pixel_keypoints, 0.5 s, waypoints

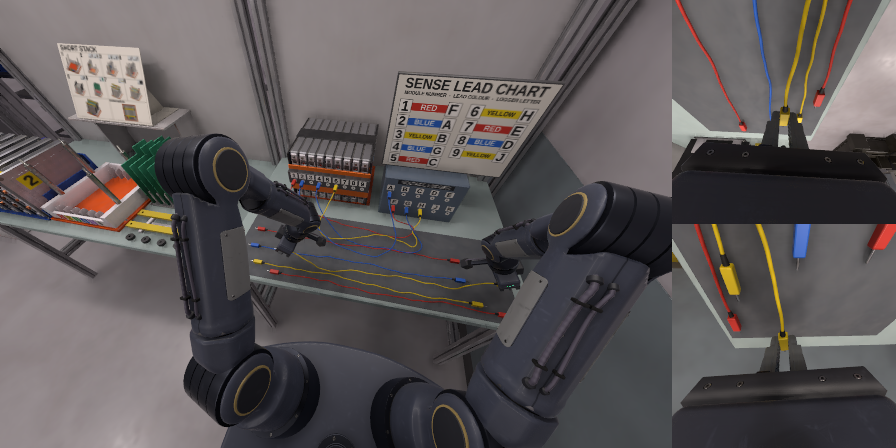R 522 185 701, 49 59 64, 9 -77 64, 12. L -187 86 775, -47 47 75, -26 74 -62, 12. Base. Camera 717, 0 -64 -77

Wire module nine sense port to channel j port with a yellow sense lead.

R654535484654561510649553499 L473479412461503445464498434 B500500500
